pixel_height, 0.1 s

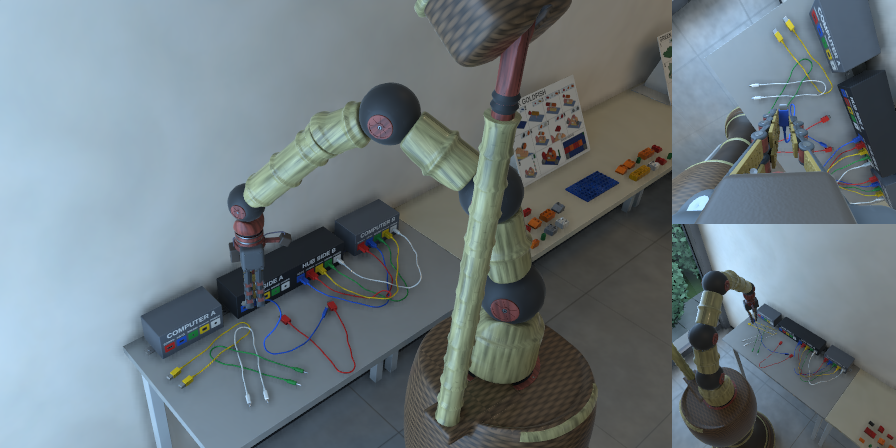R -165 1167 1236, 1 100 0, -24 0 97, 15. Base. Camera 1423, 2 61 79, 100 -3 0

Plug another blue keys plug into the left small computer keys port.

R236310215501508502494 B500500500
